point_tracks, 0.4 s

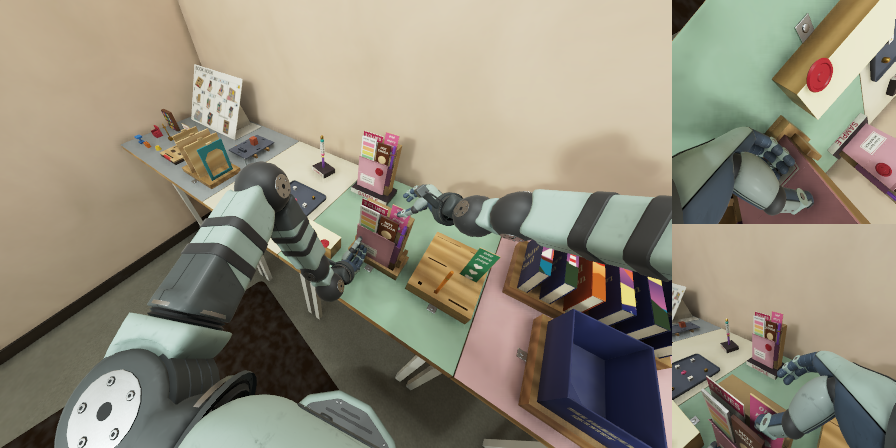R 172 -47 585, -57 24 78, 46 -69 55, 50, tips 12 8 104, 20 70 105, 5 71 105, -9 34 55. L 72 65 733, 51 -76 41, -8 -51 -85, 30, tips 12 -7 105, 17 -50 103, 3 -50 103, -9 -48 98. Base. Camera 672, 0 -66 -75
0: (450.5, 186.7, 0.491)
1: (399.8, 213.6, 0.566)
2: (408.4, 195.3, 0.604)
3: (0.012, 0.008, 0.104)
4: (0.020, 0.070, 0.105)
5: (0.005, 0.071, 0.105)
6: (-0.009, 0.034, 0.055)
10: (338.6, 276.6, 0.684)
11: (358.2, 240.2, 0.712)
12: (358.2, 247.2, 0.754)
13: (0.012, -0.007, 0.105)
14: (0.017, -0.050, 0.103)
15: (0.003, -0.050, 0.103)
16: (-0.009, -0.048, 0.098)
base: (0.000, 0.000, 0.000)

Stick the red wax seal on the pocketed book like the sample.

0: (450.8, 186.8, 0.490)
1: (400.0, 213.7, 0.565)
2: (408.6, 195.3, 0.603)
10: (335.2, 278.6, 0.657)
11: (354.9, 242.0, 0.701)
12: (354.5, 251.0, 0.740)
13: (0.012, -0.008, 0.105)
14: (0.018, -0.050, 0.104)
15: (0.003, -0.051, 0.104)
base: (0.000, 0.000, -0.001)
